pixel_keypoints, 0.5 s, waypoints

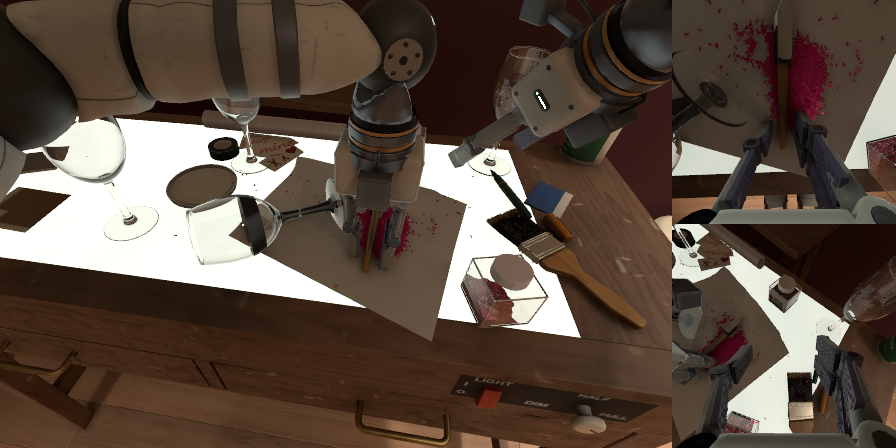R 182 -96 393, -15 16 97, 89 -41 21, 78. L 43 27 424, 0 72 69, 98 14 -14, 28. Camera 333, 0 -72 -69

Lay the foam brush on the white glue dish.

R741289500 L542410498541532503525528494
